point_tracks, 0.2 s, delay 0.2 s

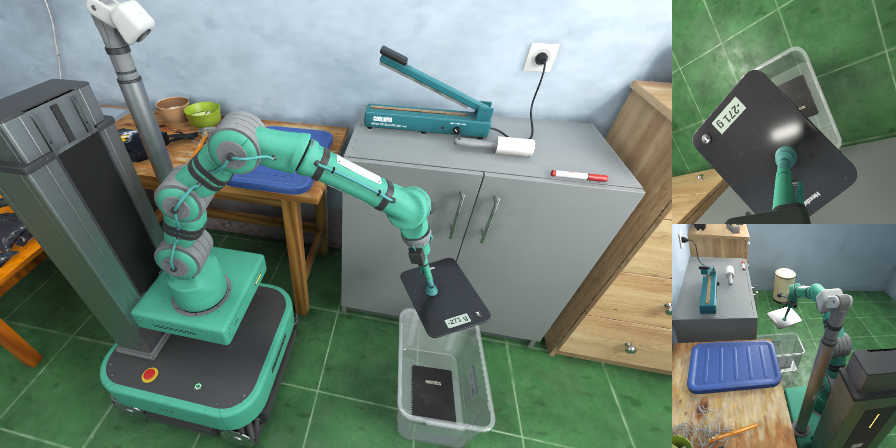R 266 185 951, 34 72 60, -86 -1 50, 0. Camera 1321, 0 -76 -65
0: (423.6, 261.5, 0.879)
1: (435.5, 290.6, 0.946)
2: (428.2, 289.8, 0.956)

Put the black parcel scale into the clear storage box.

0: (430.5, 287.9, 0.933)
1: (441.3, 314.5, 0.998)
2: (434.7, 312.5, 1.010)
